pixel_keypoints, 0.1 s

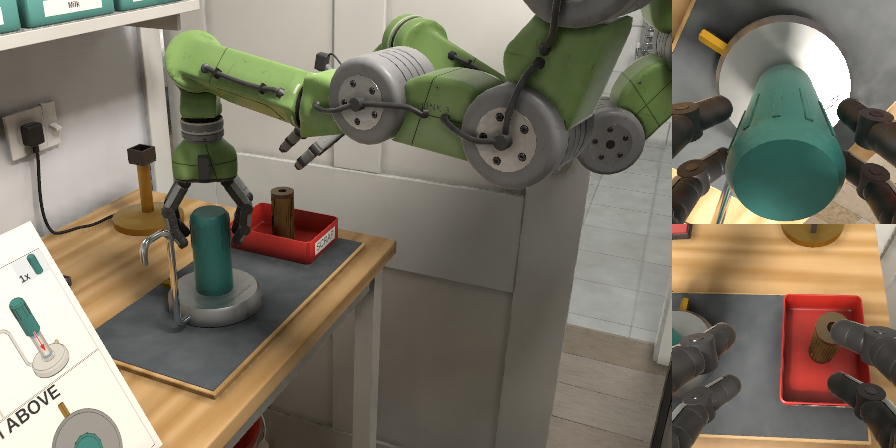R -52 -125 1168, -66 53 53, 38 -38 85, 56, tips 18 -36 147, 18 36 147, -18 36 146, -18 -37 146. L -189 13 1077, -1 91 41, 99 -5 12, 62, tips 19 39 147, 18 -39 146, -18 -39 146, -18 40 146. Base. Camera 592, 1 -91 -41

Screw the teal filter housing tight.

R517316500457395498478374502i500500500m500500500r500499500 L369397499399508499348512499t500500500i500500500m500501500r500499500 B500500500
